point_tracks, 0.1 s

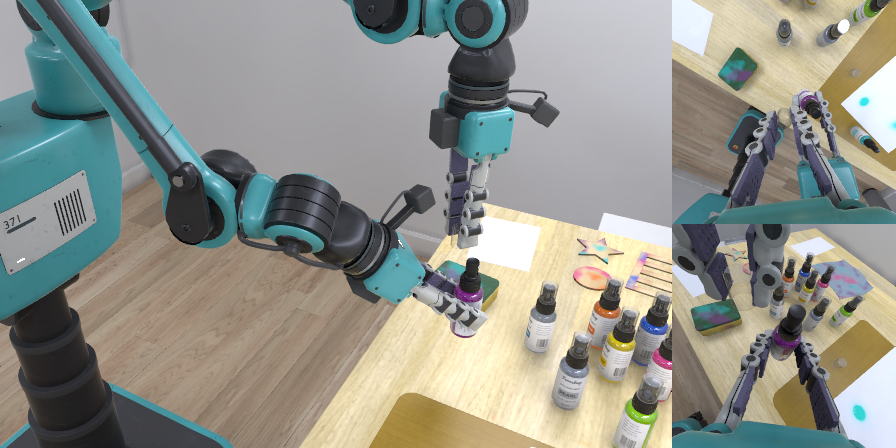R 155 100 760, 74 43 52, 27 52 -81, 32. L 154 3 757, 1 85 53, 31 50 -81, 20. Camera 1478, 0 -84 -54
0: (394.0, 265.3, 0.698)
1: (452.7, 291.3, 0.781)
2: (471.1, 317.8, 0.739)
10: (471.6, 134.4, 0.694)
11: (469.0, 233.5, 0.741)
12: (453.5, 217.1, 0.773)

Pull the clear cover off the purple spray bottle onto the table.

0: (394.9, 271.6, 0.702)
1: (456.6, 300.9, 0.778)
2: (470.4, 323.1, 0.743)
10: (459.2, 171.4, 0.747)
11: (453.7, 256.8, 0.804)
12: (445.1, 248.8, 0.820)
